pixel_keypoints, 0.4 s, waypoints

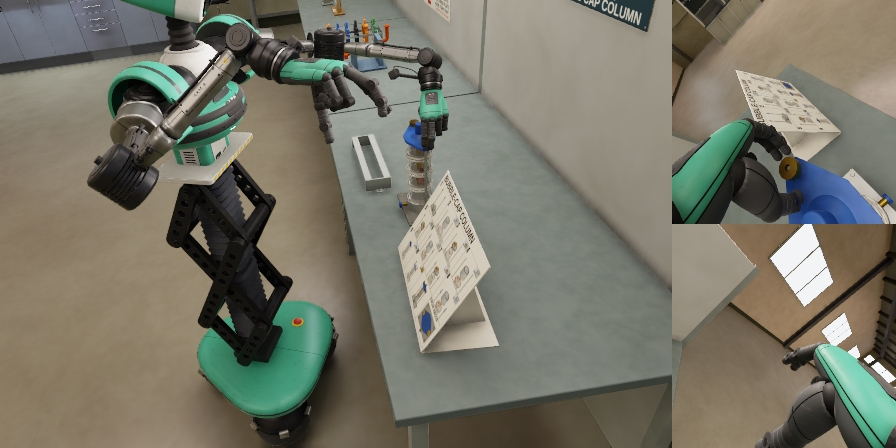R 30 -164 809, 47 86 18, 75 -29 -59, 96, tips 15 -10 123, 24 103 125, 6 103 125, -10 40 66, -22 39 59. L 259 -237 1419, 11 80 59, 8 -60 80, 45, tips 15 -17 124, 23 -77 125, 6 -77 125, -10 -40 66, -22 -40 59. Base. Camera 1740, -11 -81 -58

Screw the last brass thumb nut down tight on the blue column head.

R483245501491368501546324501t500500500i500500500m500500500r500500500l500500500 L588314500580369499598379500t500500500i500500500m500500500r500500499l501501501 B500500500
